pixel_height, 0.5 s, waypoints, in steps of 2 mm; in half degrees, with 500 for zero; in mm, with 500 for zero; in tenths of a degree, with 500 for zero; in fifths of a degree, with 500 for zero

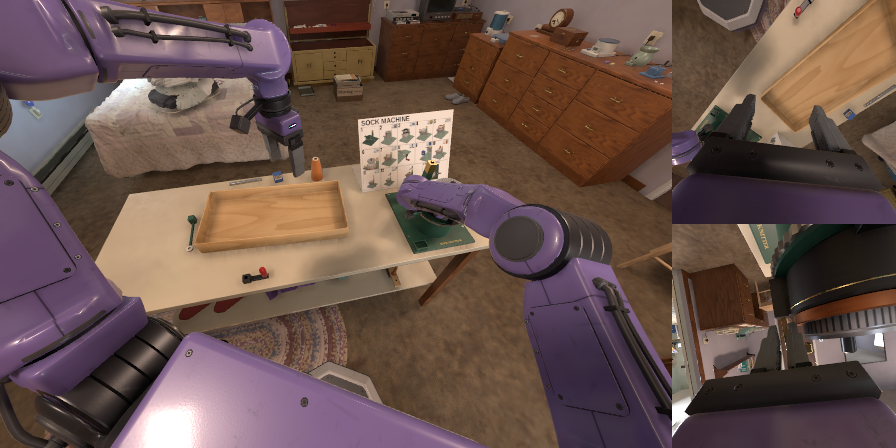R 384 525 469, 85 50 18, -21 0 98, 14. L -118 330 443, 0 100 -1, -73 1 68, 76. Base. Head 18 52. Camera 1476, 0 79 61, 100 0 0

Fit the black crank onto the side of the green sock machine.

R459208500476490510500 L260198531476425481468 B500500500
